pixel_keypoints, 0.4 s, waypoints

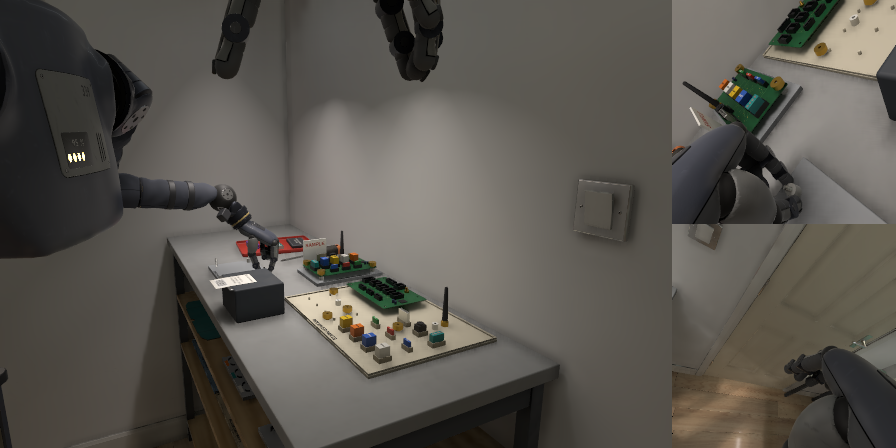R -9 -104 289, 0 98 22, 100 -2 6, 96, tips 15 -12 123, 21 106 124, 4 106 125, -13 107 122, -28 104 102. L -193 124 1235, 0 98 21, -100 1 -6, 3, tips 15 -33 125, 16 -58 126, 7 -44 68, -10 -41 60, -21 -41 54. Base. Camera 414, 0 -98 -21

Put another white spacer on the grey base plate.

R482068500 L427502500422567500433567500t500505500i500494500m500500499r500500500l500500501 B500500500
